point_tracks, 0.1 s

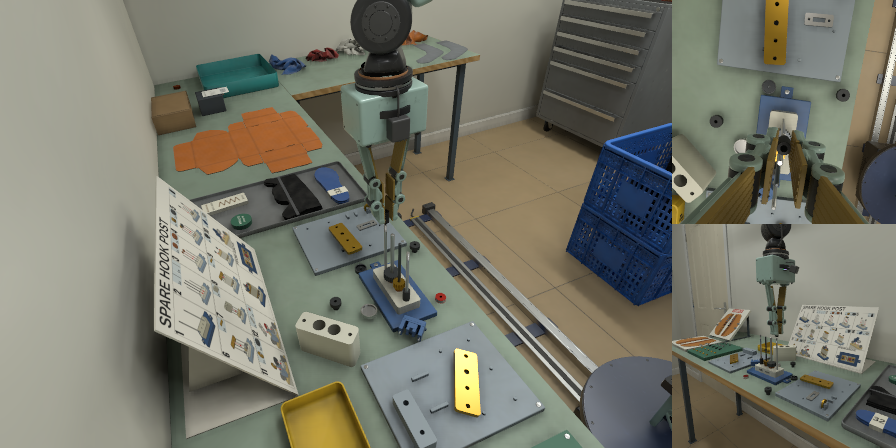R 95 -30 776, 9 79 61, 93 -28 23, 14. Base. Camera 647, -8 -79 -61
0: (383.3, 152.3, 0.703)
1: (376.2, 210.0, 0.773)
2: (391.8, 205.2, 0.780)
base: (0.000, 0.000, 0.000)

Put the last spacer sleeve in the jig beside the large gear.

0: (382.5, 156.4, 0.708)
1: (376.9, 213.2, 0.777)
2: (390.4, 209.1, 0.784)
